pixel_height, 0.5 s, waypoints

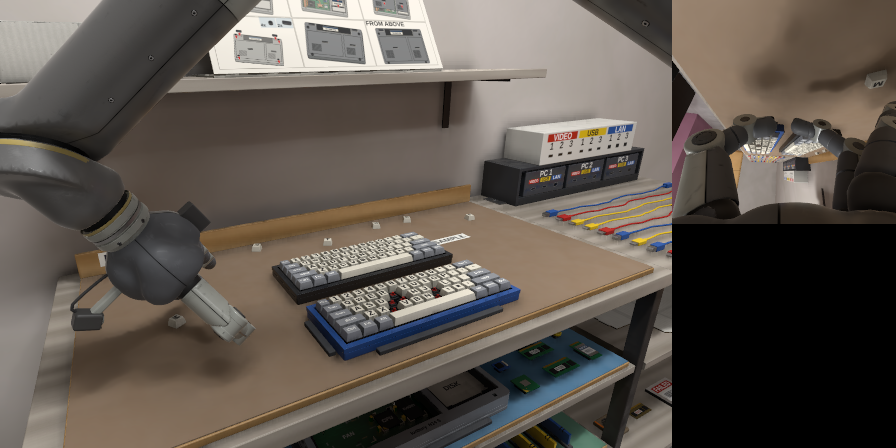R -136 296 464, 45 83 34, -59 -2 81, 17, tips 0 -22 158, 30 125 157, 0 19 160, -30 124 157. Base. Camera 352, -1 35 94, 100 2 0

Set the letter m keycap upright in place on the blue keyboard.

R200308053501560543499t500500499i500500500m500500499r500500499 B500500500
